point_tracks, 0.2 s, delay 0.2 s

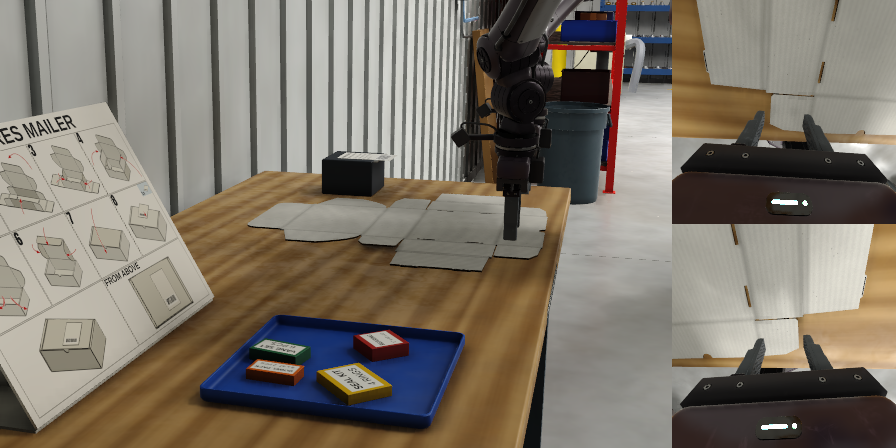R 367 -73 1812, -3 99 15, 25 -13 96, 55. L 281 3 1492, 1 95 32, 24 -32 92, 55. Base. Camera 400, 0 -97 -23
0: (527.3, 123.5, 1.795)
1: (522.5, 187.3, 1.777)
2: (524.7, 183.6, 1.848)
10: (514.4, 152.2, 1.453)
11: (512.4, 217.7, 1.526)
12: (509.1, 232.6, 1.457)
base: (0.000, 0.000, 0.000)

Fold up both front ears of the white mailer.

0: (530.2, 126.3, 1.795)
1: (525.3, 190.1, 1.777)
2: (527.4, 186.3, 1.849)
10: (517.7, 155.2, 1.453)
11: (515.7, 220.9, 1.525)
12: (512.6, 235.7, 1.456)
